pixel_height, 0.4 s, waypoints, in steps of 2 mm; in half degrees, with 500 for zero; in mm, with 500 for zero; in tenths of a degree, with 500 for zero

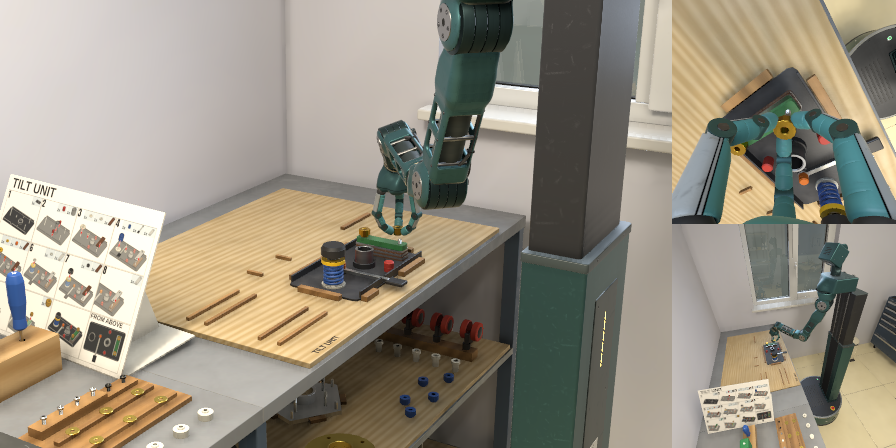R 138 758 2182, 2 100 8, -13 8 -99, 18, tips 0 -16 151, 15 9 152, -16 9 151. Base. Camera 1629, 0 33 95, 100 0 0

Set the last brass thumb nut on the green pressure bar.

R399232429501500499496t501523486i463484471m535490478 B500500500
